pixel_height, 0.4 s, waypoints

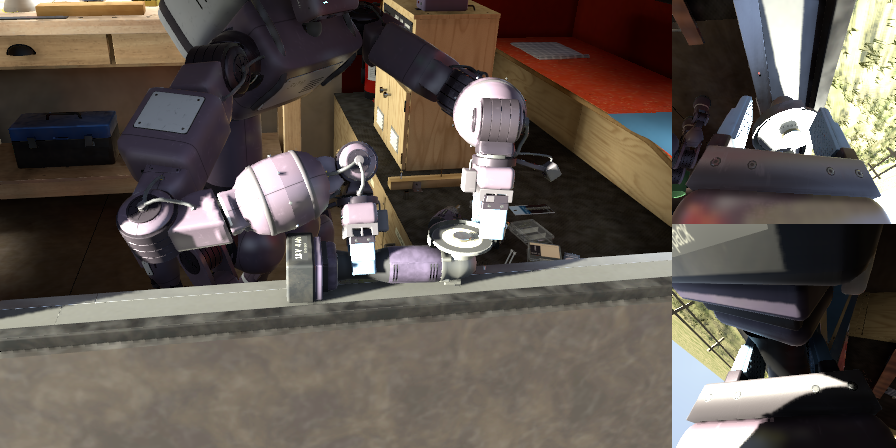R 51 555 891, 8 85 -52, -5 53 85, 48. L 260 490 922, -2 97 -24, -7 -24 -97, 72. Camera 883, 1 47 88, 100 -1 0

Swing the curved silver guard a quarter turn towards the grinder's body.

R361265329500500499490 L486229384500500500500
